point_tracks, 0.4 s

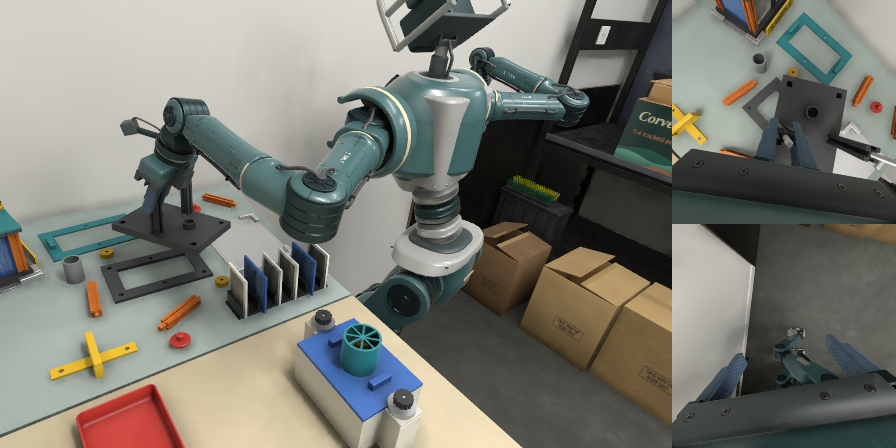R 427 -330 1477, -10 86 50, 88 31 -35, 110. L -357 -40 874, -50 68 53, 32 -43 85, 18. Base. Camera 613, 11 -86 -49
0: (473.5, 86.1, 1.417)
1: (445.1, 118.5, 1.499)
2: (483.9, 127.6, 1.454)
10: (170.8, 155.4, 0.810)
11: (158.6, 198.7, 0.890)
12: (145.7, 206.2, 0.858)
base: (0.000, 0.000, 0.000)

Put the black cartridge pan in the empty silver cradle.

0: (473.6, 86.1, 1.417)
1: (445.1, 118.5, 1.500)
2: (483.9, 127.5, 1.454)
10: (208.7, 153.3, 0.874)
11: (197.8, 193.2, 0.958)
12: (190.2, 196.0, 0.943)
